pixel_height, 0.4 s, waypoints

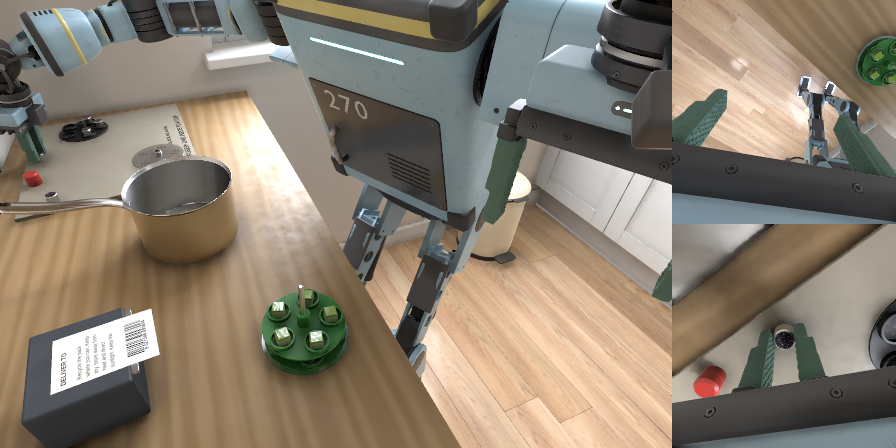R -685 475 833, -10 100 1, -4 -1 100, 21. L 172 203 226, 0 100 0, -74 0 67, 110. Base. Camera 506, -1 64 77, 100 1 0

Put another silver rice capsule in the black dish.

R035132064499500500499 B500500500
